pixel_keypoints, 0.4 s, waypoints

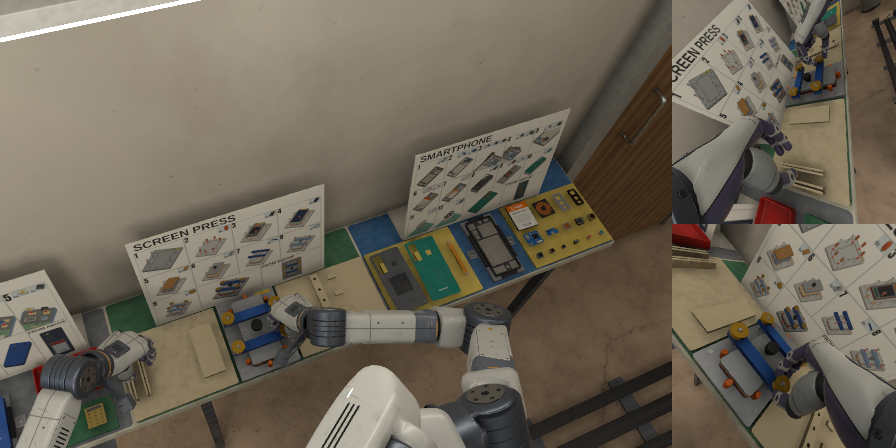R -113 237 1416, -8 51 86, -68 -66 32, 19, tips 14 30 124, 24 62 125, 8 66 126, -10 43 56, -22 42 51. L -402 293 1288, -8 51 86, -52 71 -47, 26, tips 15 -26 124, 24 -68 125, 7 -67 125, -10 -41 66, -21 -39 59. Base. Camera 1404, 8 -51 -86

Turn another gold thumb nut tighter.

R451623501453661502447648500t507530488i497485494m498483492r500500500l500500500 L293682500298724501311700499t500500500m500500500r500500500l500500500 B500500500
